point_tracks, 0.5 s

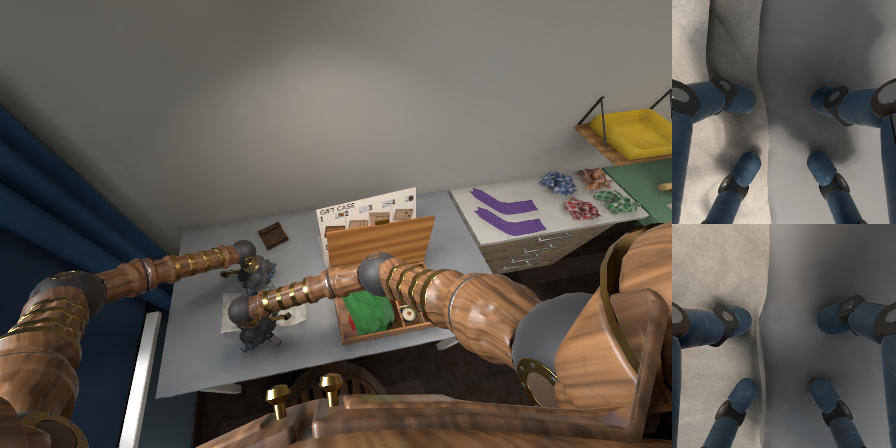R -271 408 1001, -1 56 83, -57 68 -46, 80, tips 0 -50 179, 50 0 179, 0 50 179, -50 0 179. L -305 250 1102, -1 56 83, -82 -48 31, 70, tips 0 45 179, 45 0 179, 0 -45 179, -45 0 179. Base. Camera 1076, 0 -56 -83
0: (255.6, 323.0, 0.901)
1: (272.3, 319.5, 1.024)
2: (253.9, 342.5, 0.977)
3: (0.000, -0.050, 0.179)
4: (0.050, 0.000, 0.179)
5: (0.000, 0.050, 0.179)
6: (-0.050, 0.000, 0.179)
10: (254.6, 271.3, 1.003)
11: (253.9, 277.1, 1.117)
12: (269.8, 288.9, 1.088)
13: (0.000, 0.045, 0.179)
14: (0.045, 0.000, 0.179)
15: (0.000, -0.045, 0.179)
16: (-0.045, 0.000, 0.179)
base: (0.000, 0.000, 0.000)

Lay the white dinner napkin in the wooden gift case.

0: (255.8, 323.2, 0.903)
1: (272.6, 319.7, 1.025)
2: (254.2, 342.8, 0.979)
4: (0.051, 0.000, 0.179)
5: (-0.001, 0.050, 0.179)
6: (-0.051, 0.000, 0.180)
10: (255.0, 272.0, 1.007)
11: (254.3, 277.8, 1.121)
12: (270.1, 289.6, 1.093)
15: (0.001, -0.044, 0.179)
